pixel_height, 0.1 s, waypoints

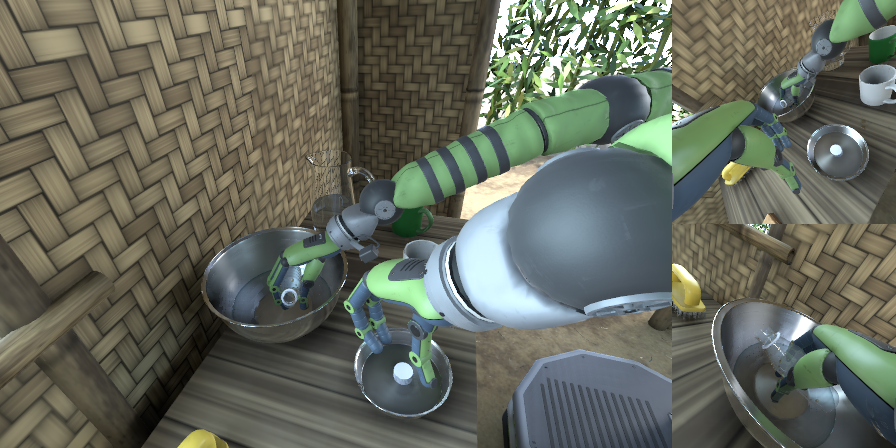R -98 480 444, -26 96 -11, -96 -27 -4, 16, tips 15 27 148, 23 61 143, 6 55 143. L 57 327 221, 0 100 0, 70 0 -71, 47, tips 14 -10 146, 23 -72 144, 6 -72 144. Camera 528, -3 56 82, 100 5 0

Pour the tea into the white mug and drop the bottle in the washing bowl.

R296302044499500501528t500480498i500514501m500519501 L403354202500499500501t500500500i500501500m500499500
